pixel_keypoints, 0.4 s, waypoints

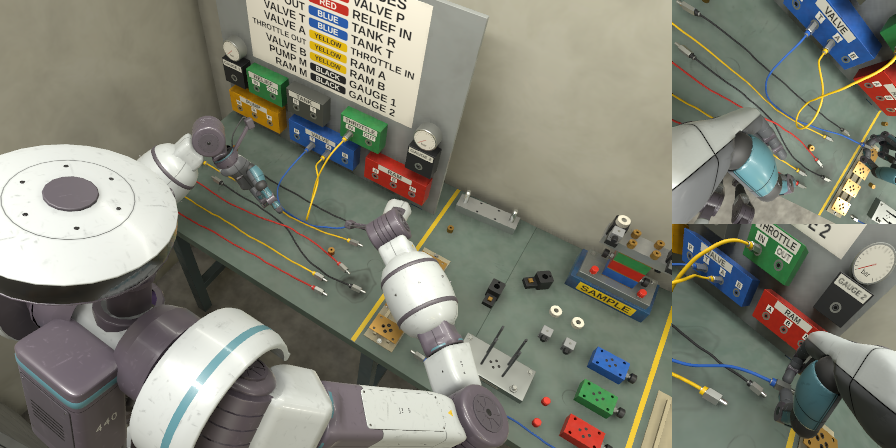R 156 23 1469, 3 48 87, 40 -81 43, 2, tips 24 41 132, 27 72 135, 9 55 78. L -159 -48 1400, 65 76 -5, 6 -12 -99, 15, tips 21 -33 153, 23 -83 155, 8 -54 93. Base. Camera 2067, 2 -59 -80

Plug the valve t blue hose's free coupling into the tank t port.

R523489472522515482524507478t501508497i502492495m500500501 L411421500439470503440473497t500501500i500500501m500500500 B500500500
